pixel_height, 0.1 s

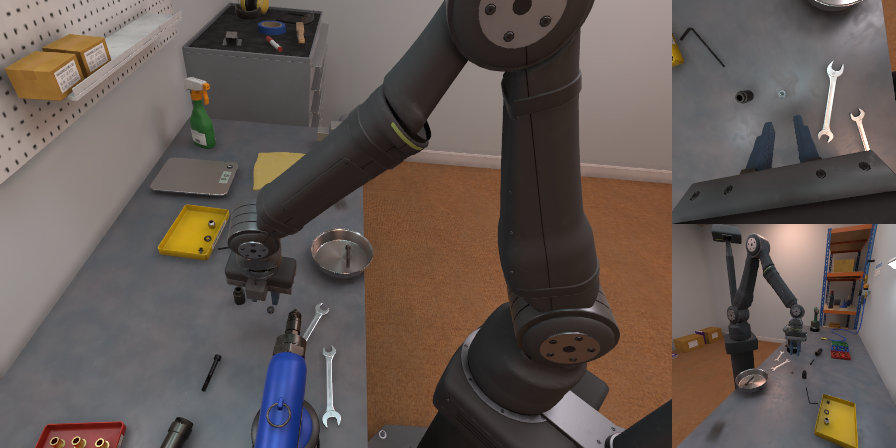R -91 596 452, -1 98 21, 99 4 -12, 28. Camera 697, 5 66 75, 100 -7 0

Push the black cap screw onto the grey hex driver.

R240318095488504500500
